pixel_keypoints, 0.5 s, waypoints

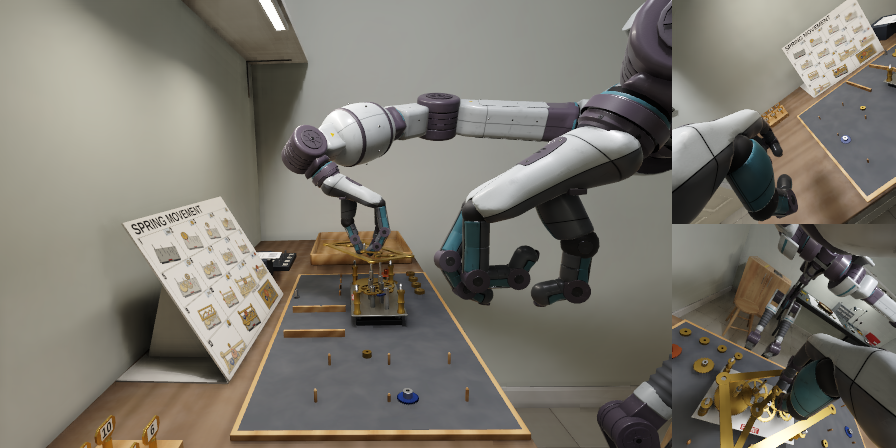R 67 49 911, 8 99 12, 98 -6 -21, 5, tips 21 45 154, 29 71 155, 5 70 155. L 170 79 392, 3 99 16, 99 -1 -12, 19, tips 24 -31 133, 25 -86 135, 8 -54 93. Base. Camera 357, -3 -99 -16

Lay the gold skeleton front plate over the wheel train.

R532450518533530517540529511t502521493i500486495m500494497 L680434500t500500500i500500500m500500500 B500500500
